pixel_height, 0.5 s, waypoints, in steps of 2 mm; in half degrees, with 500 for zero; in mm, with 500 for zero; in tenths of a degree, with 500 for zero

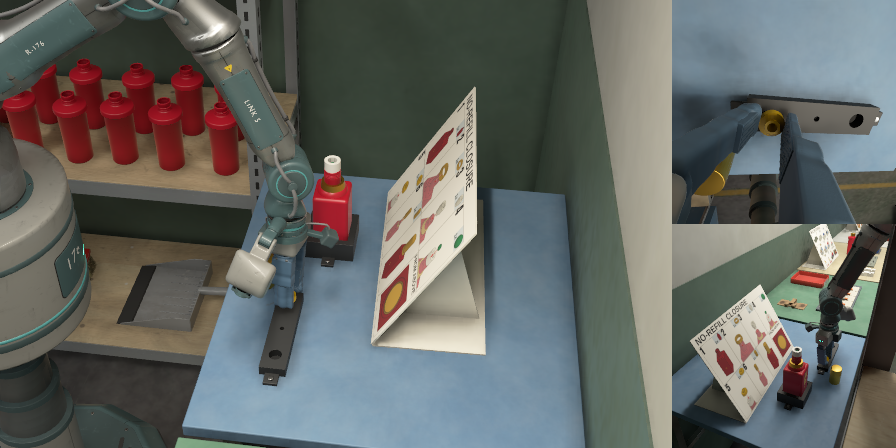R -86 1112 1135, -5 99 -13, -31 -14 -94, 27. Base. Camera 1955, 0 64 77, 100 0 0

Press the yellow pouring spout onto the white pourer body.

R292248460500500500494 B500500500
